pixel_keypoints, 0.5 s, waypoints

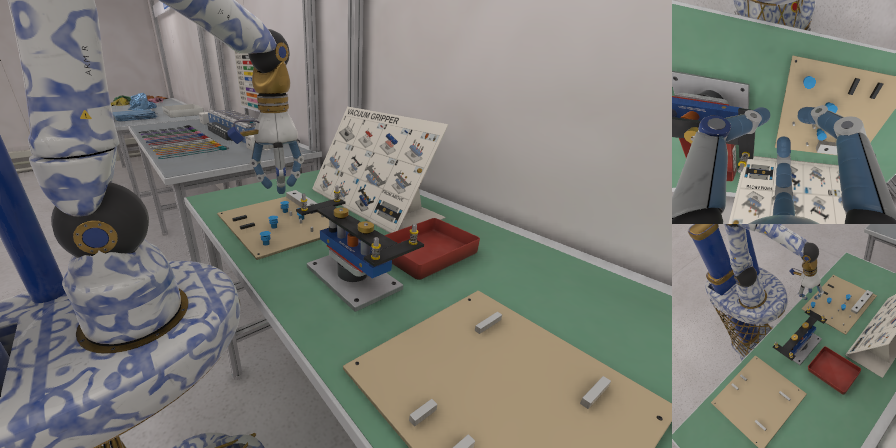R -121 -89 738, 1 90 44, -24 -43 87, 38, tips 0 -27 146, 23 13 147, -23 13 147. Base. Camera 1269, -1 -90 -44

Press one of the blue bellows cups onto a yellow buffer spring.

R422409591428492583426476585t500500500i500500500m500500500 B500500500
